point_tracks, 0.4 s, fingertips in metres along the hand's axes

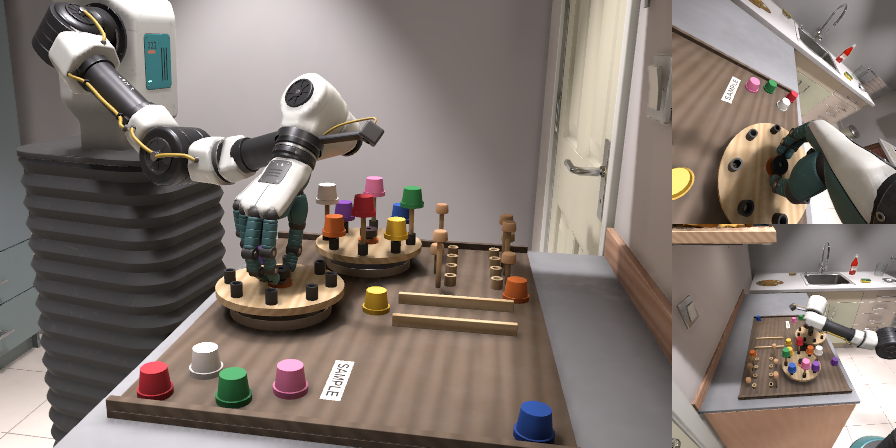R -73 56 863, 0 96 26, -52 22 -82, 31, tips 15 24 124, 24 70 126, 7 70 125, -10 40 66, -22 39 60. Base. Camera 350, 0 -96 -26
0: (276.5, 174.5, 0.831)
1: (290.1, 260.7, 0.884)
2: (266.4, 271.8, 0.842)
3 thumb: (0.015, 0.024, 0.124)
4 index: (0.024, 0.070, 0.126)
5 middle: (0.007, 0.070, 0.125)
6 ring: (-0.010, 0.040, 0.066)
7 little: (-0.022, 0.039, 0.060)
base: (0.000, 0.000, 0.000)

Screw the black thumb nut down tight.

0: (276.7, 174.7, 0.831)
1: (279.6, 260.9, 0.884)
2: (277.1, 271.9, 0.842)
3 thumb: (0.015, 0.028, 0.125)
4 index: (0.024, 0.064, 0.126)
5 middle: (0.007, 0.065, 0.125)
7 little: (-0.021, 0.039, 0.060)
